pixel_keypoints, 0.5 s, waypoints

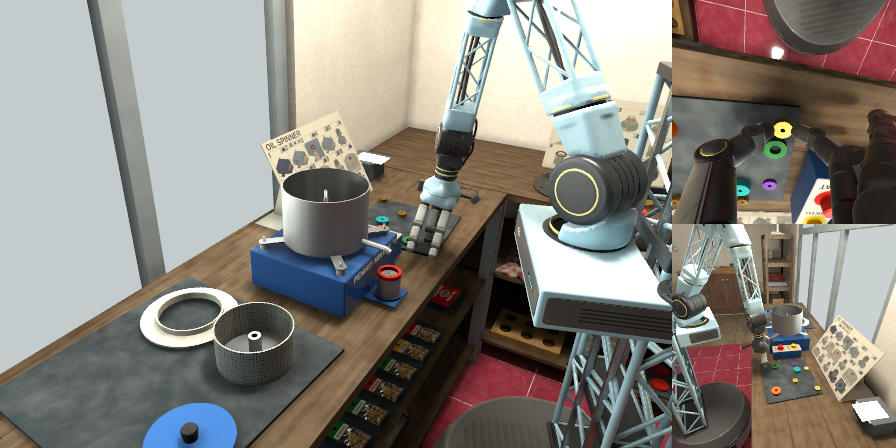R 267 32 1462, -11 88 45, -41 38 -83, 21, tips 0 -25 175, 30 112 167, 0 20 177, -30 112 167. Base. Camera 755, 1 -89 -46

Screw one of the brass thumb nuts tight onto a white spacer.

R582413442574475438575481444t500509497i500487508m500487496r500487508 B500500500
